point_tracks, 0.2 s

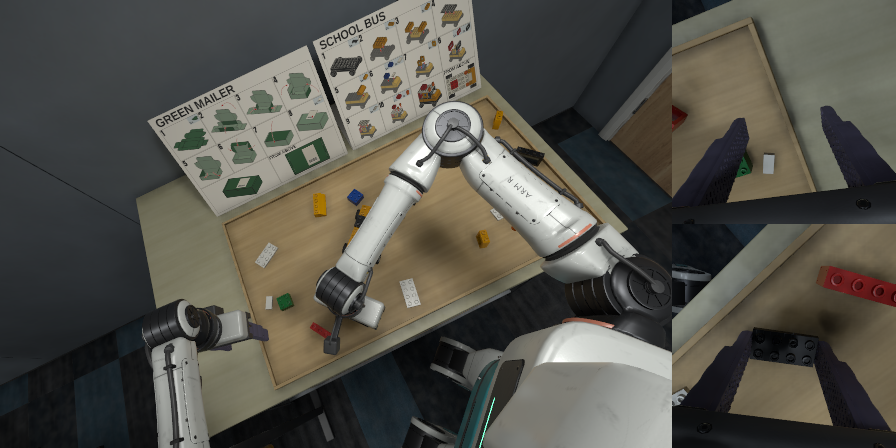R 51 209 776, 18 39 90, -89 -33 32, 63. L -195 249 723, 17 39 90, -96 27 6, 73. Base. Camera 811, -17 -39 -90
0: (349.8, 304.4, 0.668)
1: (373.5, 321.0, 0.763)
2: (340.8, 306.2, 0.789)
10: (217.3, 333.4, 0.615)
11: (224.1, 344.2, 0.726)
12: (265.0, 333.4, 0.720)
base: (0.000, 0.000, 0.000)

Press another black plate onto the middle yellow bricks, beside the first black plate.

0: (349.9, 304.3, 0.668)
1: (371.4, 320.1, 0.764)
2: (342.7, 307.0, 0.787)
10: (217.3, 333.4, 0.615)
11: (224.1, 344.1, 0.726)
12: (265.0, 333.4, 0.720)
